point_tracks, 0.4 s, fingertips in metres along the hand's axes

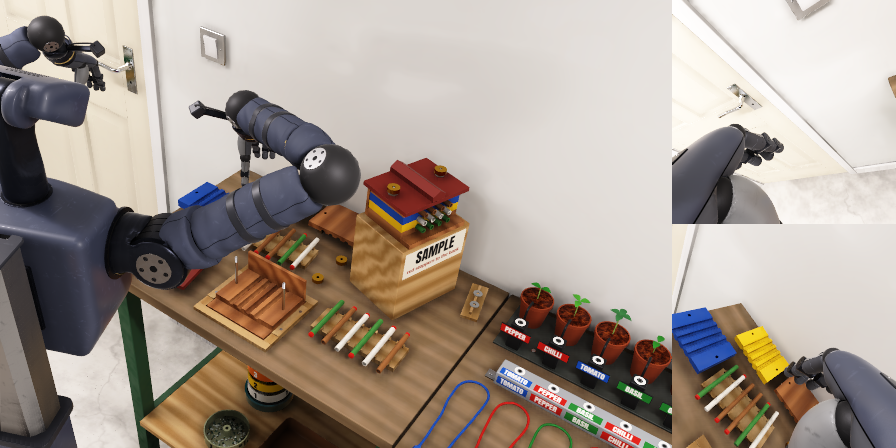R -178 -122 1543, -7 79 61, 19 -59 79, 96, tips 15 -12 123, 21 106 124, 4 106 125, -13 107 122, -28 104 102. L -581 -299 1691, -7 79 61, -19 59 -79, 96, tips 15 12 123, 21 -106 124, 4 -106 125, -13 -107 122, -28 -104 102. Base. Camera 1153, 7 -79 -61
0: (251.8, 116.8, 1.470)
1: (244.1, 180.7, 1.497)
2: (259.1, 152.3, 1.589)
3 thumb: (0.015, -0.012, 0.123)
4 index: (0.021, 0.106, 0.124)
5 middle: (0.004, 0.106, 0.125)
6 ring: (-0.013, 0.107, 0.122)
7 little: (-0.028, 0.104, 0.102)
10: (80.7, 48.0, 1.619)
11: (76.4, 107.3, 1.646)
12: (99.1, 85.3, 1.737)
13 thumb: (0.015, 0.012, 0.123)
14 index: (0.021, -0.106, 0.124)
15 middle: (0.004, -0.106, 0.125)
16 ring: (-0.013, -0.107, 0.122)
17 little: (-0.028, -0.104, 0.102)
base: (0.000, 0.000, 0.000)

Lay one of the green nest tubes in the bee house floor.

0: (251.5, 116.7, 1.470)
1: (243.8, 180.7, 1.497)
2: (258.9, 152.3, 1.588)
10: (80.4, 48.0, 1.618)
11: (76.1, 107.3, 1.645)
12: (98.8, 85.3, 1.737)
base: (0.000, 0.000, -0.219)
